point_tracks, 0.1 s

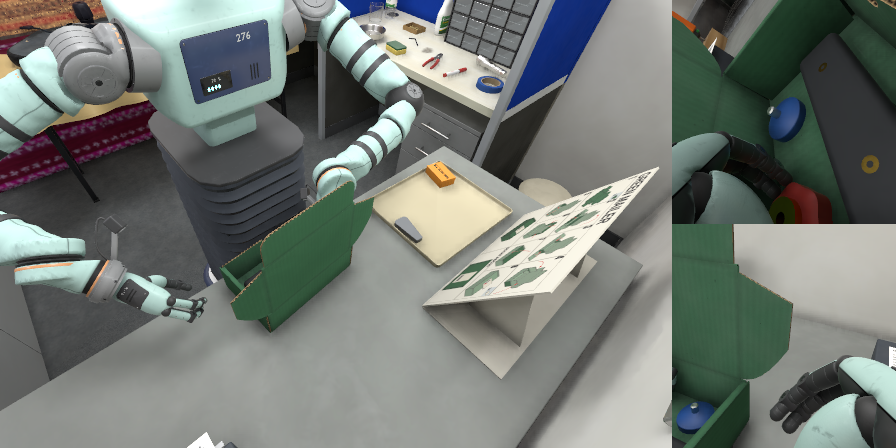R -248 123 597, 42 16 89, 72 54 -44, 30, tips 13 18 104, 18 60 105, 3 61 105. L -35 99 768, 10 69 71, 38 -69 62, 55, tips 13 -4 105, 18 -72 105, 3 -72 106. Base. Camera 1484, 3 -66 -75
0: (125.1, 296.0, 0.490)
1: (184.1, 285.4, 0.608)
2: (199.7, 303.6, 0.586)
3: (0.013, 0.018, 0.104)
4: (0.018, 0.060, 0.105)
5: (0.003, 0.061, 0.105)
10: (311.4, 231.1, 0.682)
11: (326.1, 254.9, 0.791)
12: (312.2, 280.9, 0.745)
13: (0.013, -0.004, 0.105)
14: (0.018, -0.072, 0.105)
15: (0.003, -0.072, 0.106)
base: (0.000, 0.000, 0.000)

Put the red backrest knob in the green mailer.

0: (125.2, 296.0, 0.490)
1: (184.2, 285.3, 0.608)
2: (199.8, 303.6, 0.586)
10: (311.3, 229.1, 0.677)
11: (326.1, 253.3, 0.786)
12: (312.2, 279.4, 0.740)
13: (0.012, -0.006, 0.105)
14: (0.018, -0.073, 0.105)
15: (0.003, -0.073, 0.105)
